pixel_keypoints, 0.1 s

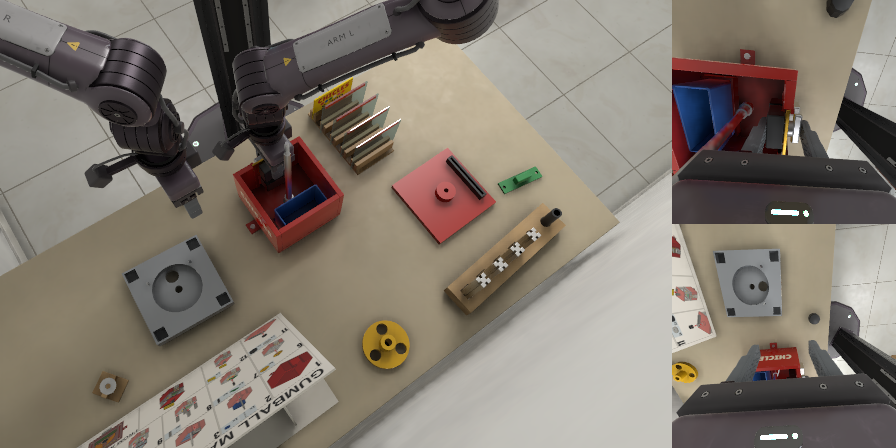R -249 -52 839, -6 35 93, -58 -78 25, 69. L -130 -119 1007, -7 35 93, -58 -77 25, 44. Base. Camera 1783, 7 -35 -93

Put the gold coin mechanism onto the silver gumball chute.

R328399500360483500333420500 L429360501423386502444429499 B500500500
